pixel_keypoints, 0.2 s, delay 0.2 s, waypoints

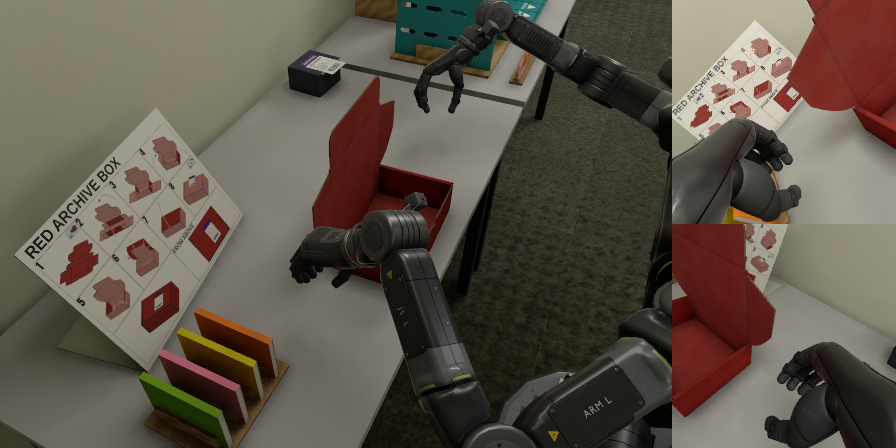R 234 -265 1274, -1 94 33, -99 -4 9, 40, tips 15 20 124, 21 74 125, 4 74 125, -13 75 122, -28 77 110. L -16 85 938, -9 66 74, 80 49 -34, 25, tips 15 -27 124, 21 -67 125, 4 -67 125, -12 -68 122, -28 -70 109. Base. Camera 1647, -3 -72 -69

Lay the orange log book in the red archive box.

R605242500617325500587324500t500500500i500500500m500500499r500499500l500500500 L482509493487589495460574485t500501500i500501500m500500500r500500500l500500500 B500500500
